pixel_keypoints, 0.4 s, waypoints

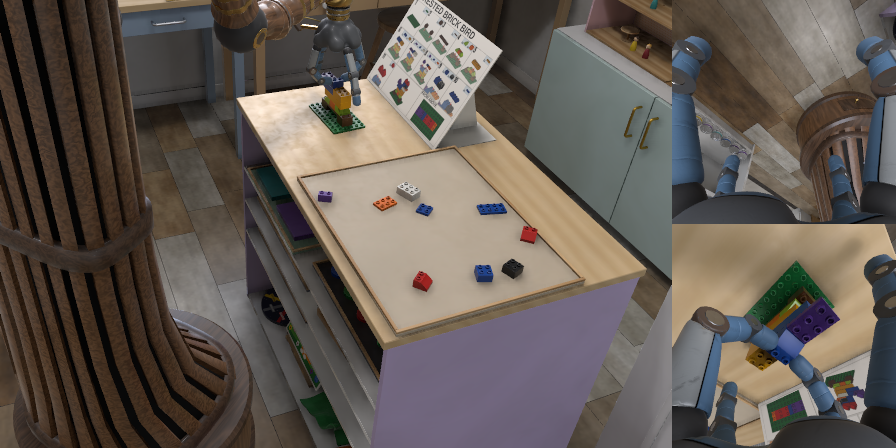R 1 -379 1930, -2 81 58, 89 -25 38, 26, tips 0 -22 161, 116 0 177, 0 23 161, -115 0 177. L -735 -250 2089, -5 78 62, 86 -28 42, 195, tips 0 110 179, 110 0 179, 0 -110 179, -110 0 179. Base. Camera 1787, 5 -78 -62

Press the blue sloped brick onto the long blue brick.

R500228503494293504504291501t500511492i500500500m500483488r499500499 L241316500284358500210384500 B500500501
